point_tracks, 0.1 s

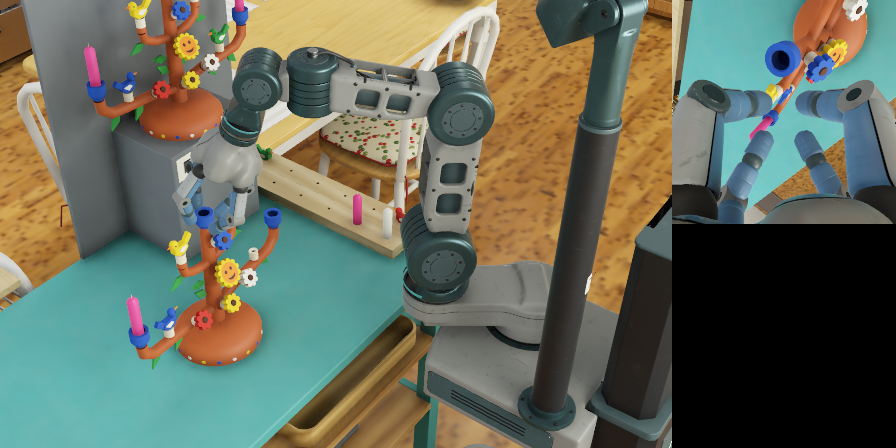R -204 -18 1506, -37 72 59, 58 67 -46, 37, tips 0 -28 157, 28 0 157, 0 28 157, -28 0 157. Base. Camera 2072, -1 -79 -62
0: (228.5, 153.8, 1.435)
1: (196.4, 199.7, 1.519)
2: (215.0, 223.8, 1.493)
3: (0.000, -0.028, 0.157)
4: (0.028, 0.000, 0.157)
5: (0.000, 0.028, 0.157)
6: (-0.028, 0.000, 0.157)
base: (0.000, 0.000, 0.000)

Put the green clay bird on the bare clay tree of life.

0: (250.3, 131.1, 1.467)
1: (218.6, 177.0, 1.552)
2: (236.3, 200.6, 1.525)
5: (0.000, 0.029, 0.157)
